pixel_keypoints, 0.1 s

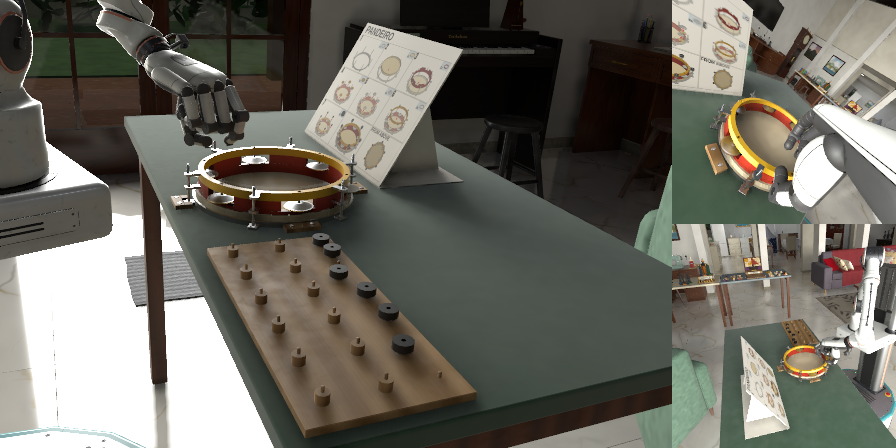R -216 -140 1234, 19 95 26, 82 -1 -57, 19, tips 24 38 154, 24 95 156, 9 61 105, -14 58 93, -30 55 85. Base. Camera 426, 6 -92 -38

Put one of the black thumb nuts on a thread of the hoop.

R382275474389376475403374478t500500500i500500500m500500499r500500501l500500499 B500500500
